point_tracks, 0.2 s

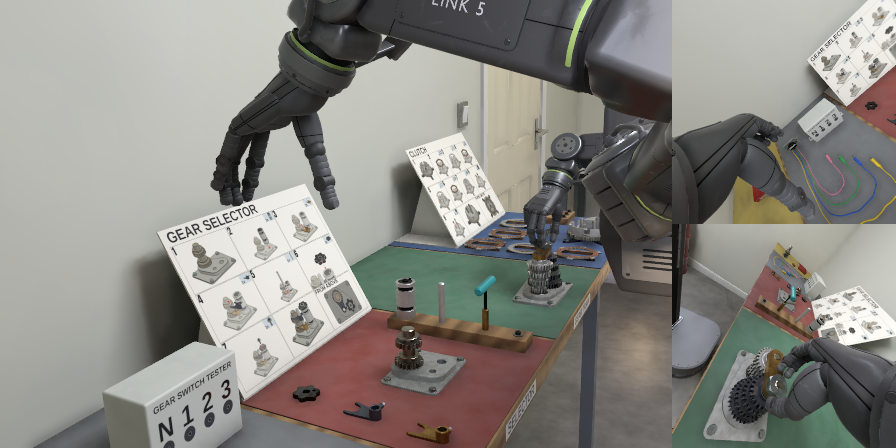R 453 35 1398, 6 97 24, -79 20 -58, 34, tips 13 17 104, 20 63 105, 5 63 105, -8 34 55, -18 33 50. L -48 -26 601, 6 97 24, 85 8 -52, 81, tips 13 10 103, 18 -89 104, 3 -90 105, -11 -90 102, -24 -88 86. Base. Camera 514, -6 -97 -24
0: (546.3, 184.4, 1.369)
1: (552.8, 236.5, 1.414)
2: (537.7, 241.8, 1.383)
3: (0.013, 0.017, 0.104)
4: (0.020, 0.063, 0.105)
5: (0.005, 0.063, 0.105)
6: (-0.008, 0.034, 0.055)
7: (-0.018, 0.033, 0.050)
10: (272.9, 61.1, 0.572)
11: (329.4, 197.7, 0.575)
12: (241.6, 191.5, 0.627)
13: (0.013, 0.010, 0.103)
14: (0.018, -0.089, 0.104)
15: (0.003, -0.090, 0.105)
16: (-0.011, -0.090, 0.102)
17: (-0.024, -0.088, 0.086)
base: (0.000, 0.000, 0.000)

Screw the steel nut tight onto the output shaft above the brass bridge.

0: (545.9, 186.1, 1.370)
1: (551.5, 238.7, 1.410)
2: (538.4, 242.9, 1.387)
3: (0.014, 0.028, 0.103)
4: (0.020, 0.058, 0.105)
5: (0.005, 0.058, 0.104)
7: (-0.017, 0.033, 0.050)
10: (273.3, 61.0, 0.571)
11: (329.8, 197.6, 0.574)
12: (241.9, 191.4, 0.627)
